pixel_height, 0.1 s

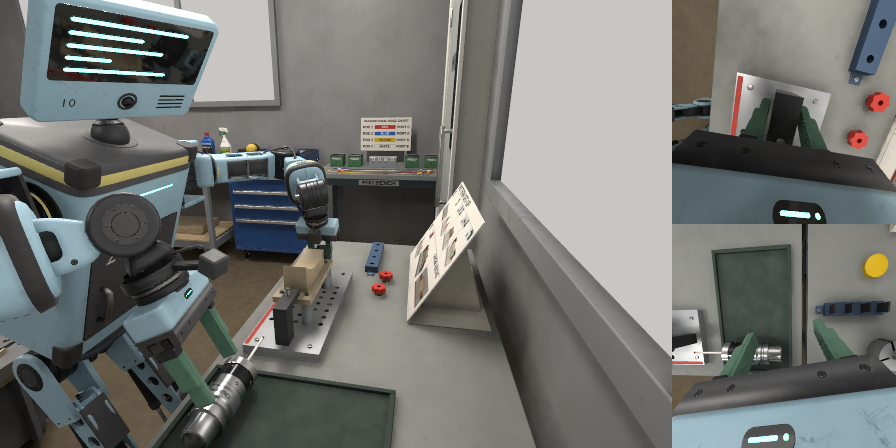R -158 316 380, 39 92 -2, -3 -1 -100, 78. L -51 425 991, 6 95 30, 98 0 -22, 38. Base. Camera 508, -1 32 95, 100 2 0

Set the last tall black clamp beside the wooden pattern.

R214369191 L320254083500500500516 B500500500
